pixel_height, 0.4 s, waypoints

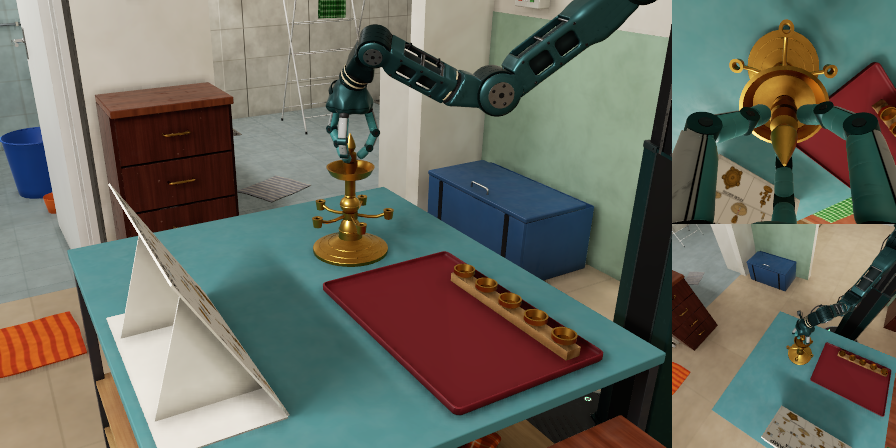R 26 448 1397, 0 100 -1, 68 -1 -74, 30, tips 0 -24 151, 20 12 151, -19 11 151. Base. Camera 677, 0 40 92, 100 1 0

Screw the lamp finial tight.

R349152229500431501496t500503501i498499502m501499501
